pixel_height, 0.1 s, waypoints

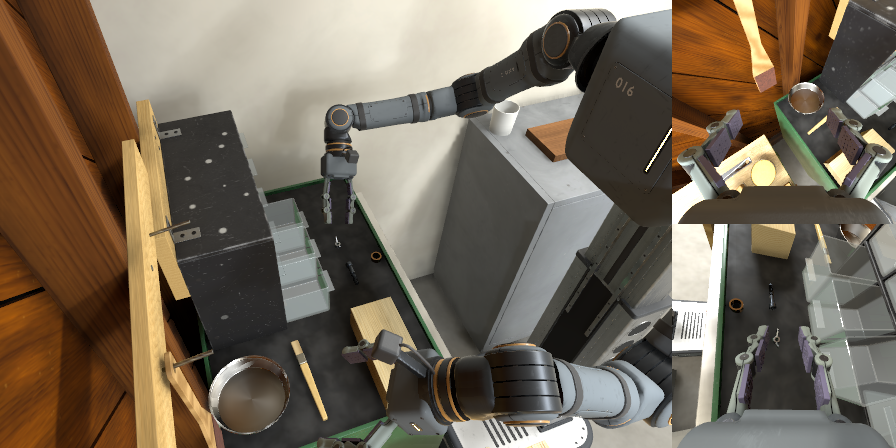R -1 809 778, -1 66 -75, -94 -26 -21, 40. L -6 575 240, -79 59 19, 25 2 97, 106. Camera 894, -1 73 68, 100 1 0

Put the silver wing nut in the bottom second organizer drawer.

R337220067497519477501 L334397319500500500500
